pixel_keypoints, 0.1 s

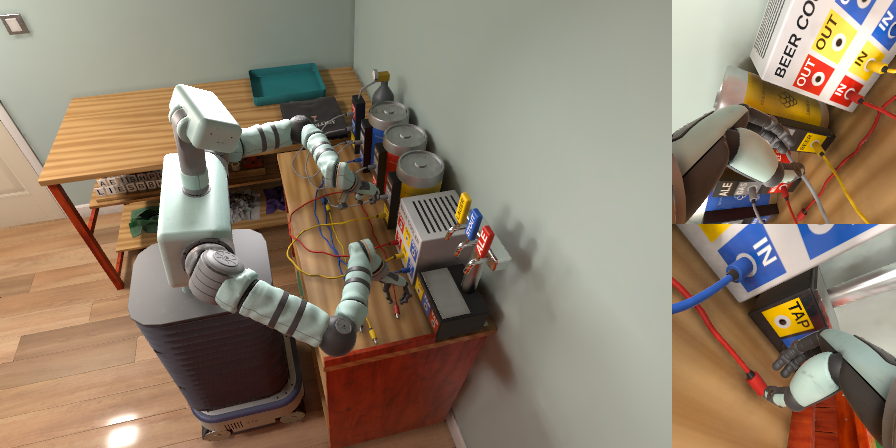R 182 230 1253, 6 89 46, 100 -4 -5, 20, tips 12 23 104, 20 55 105, 5 56 105. L 99 -74 1354, 0 42 91, -98 20 -9, 20, tips 12 -23 104, 20 -55 105, 5 -56 105. Base. Camera 1114, -1 -69 -72

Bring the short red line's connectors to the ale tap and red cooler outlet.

R559565503551615503567615503t500500500i500500500m500501500 L532437500522466500536463500t500500500i500499500m500499500 B500500500
